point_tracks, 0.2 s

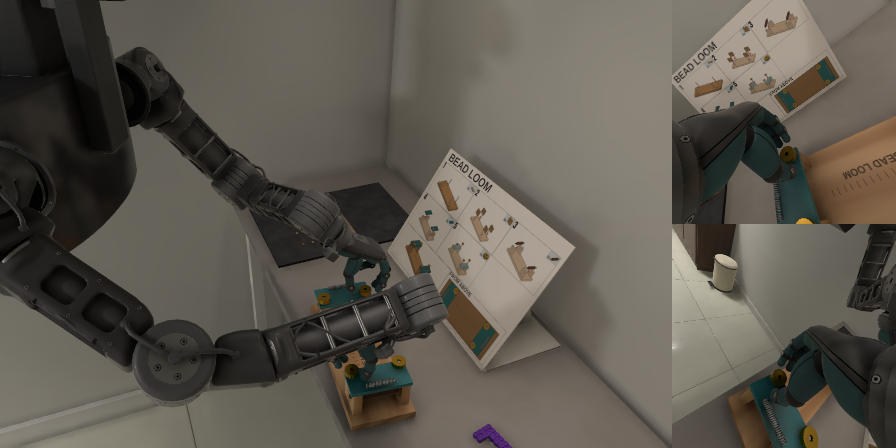R 30 249 999, 0 83 56, -78 -35 52, 36, tips 15 21 124, 24 72 125, 6 73 125, -10 40 66. L 61 130 1177, -1 83 56, -93 20 -30, 36, tips 15 -21 124, 24 -72 125, 7 -72 126, -10 -40 66. Base. Camera 866, 0 -83 -56
0: (353.5, 314.6, 0.932)
1: (364.9, 373.3, 0.984)
2: (339.3, 357.7, 1.013)
3: (0.015, 0.021, 0.124)
4: (0.024, 0.072, 0.125)
5: (0.006, 0.073, 0.125)
6: (-0.010, 0.040, 0.066)
10: (366.8, 238.9, 1.109)
11: (352.1, 289.1, 1.168)
12: (376.7, 282.9, 1.185)
13: (0.015, -0.021, 0.124)
14: (0.024, -0.072, 0.125)
15: (0.007, -0.072, 0.126)
16: (-0.010, -0.040, 0.066)
base: (0.000, 0.000, 0.000)

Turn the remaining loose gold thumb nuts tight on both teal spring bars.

0: (353.6, 314.8, 0.932)
1: (365.1, 373.4, 0.984)
2: (339.2, 357.8, 1.014)
10: (366.7, 239.4, 1.109)
11: (351.8, 289.5, 1.168)
12: (376.4, 283.2, 1.185)
13: (0.015, -0.022, 0.124)
14: (0.024, -0.073, 0.126)
16: (-0.010, -0.040, 0.065)
